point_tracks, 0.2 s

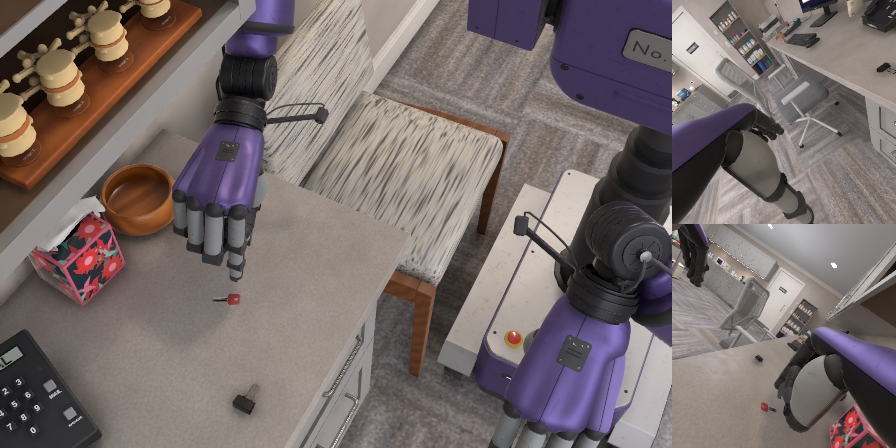R -176 76 1337, -8 90 44, -18 42 -89, 0, tips 37 78 140, 30 84 218, 11 76 130, -18 70 116, -39 68 104. L 277 294 1157, 0 59 81, 47 -71 52, 168, tips 26 19 216, 37 -182 218, 7 -183 219, -22 -184 213, -49 -181 180. Camera 1214, 0 -59 -81
0: (234.9, 203.8, 1.285)
1: (235.0, 264.0, 1.346)
2: (231.6, 269.4, 1.328)
3: (0.037, 0.078, 0.140)
4: (0.030, 0.084, 0.218)
5: (0.011, 0.076, 0.130)
6: (-0.018, 0.070, 0.116)
7: (-0.039, 0.068, 0.104)
10: (537.1, 385.6, 1.060)
11: (540.9, 368.5, 1.206)
12: (497.2, 474.5, 1.108)
13: (0.026, 0.019, 0.216)
14: (0.037, -0.182, 0.218)
15: (0.007, -0.183, 0.219)
16: (-0.022, -0.184, 0.213)
17: (-0.049, -0.181, 0.180)

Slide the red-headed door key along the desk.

0: (230.8, 206.5, 1.284)
1: (229.4, 267.5, 1.342)
2: (225.8, 272.6, 1.324)
7: (-0.039, 0.068, 0.105)
10: (537.0, 385.8, 1.060)
11: (540.9, 368.6, 1.206)
12: (497.1, 474.7, 1.109)
